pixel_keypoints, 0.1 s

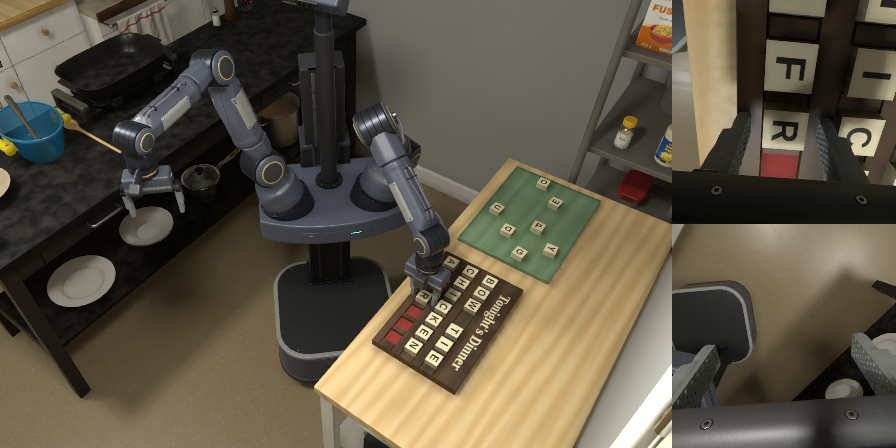R -447 -38 1491, 2 69 72, -99 10 -7, 110. L 239 193 1611, 2 70 72, 80 42 -43, 54. Base. Camera 1338, -2 -69 -72

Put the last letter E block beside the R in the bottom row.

R310422500 L592553492 B500500500
